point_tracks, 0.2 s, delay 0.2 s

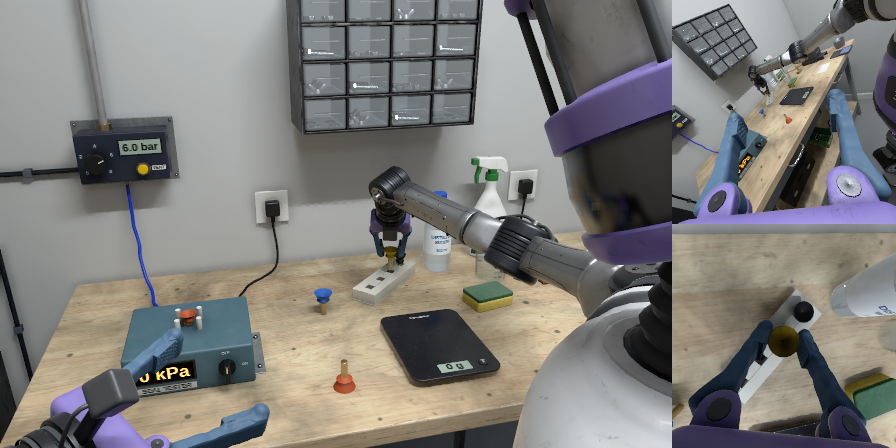R 130 61 1285, 8 66 75, 99 1 -12, 29. L -112 140 480, 60 -23 76, 76 46 -46, 100. Camera 608, -2 -93 -36
0: (389.4, 214.7, 1.195)
1: (379.4, 248.2, 1.288)
2: (400.0, 248.6, 1.282)
10: (79.0, 456.2, 0.388)
11: (255.7, 423.3, 0.453)
12: (167.6, 342.7, 0.508)

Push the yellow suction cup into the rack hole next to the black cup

0: (389.5, 218.7, 1.199)
1: (381.2, 251.8, 1.291)
2: (398.3, 252.2, 1.286)
10: (79.1, 456.2, 0.388)
11: (255.8, 423.3, 0.453)
12: (167.6, 342.7, 0.508)
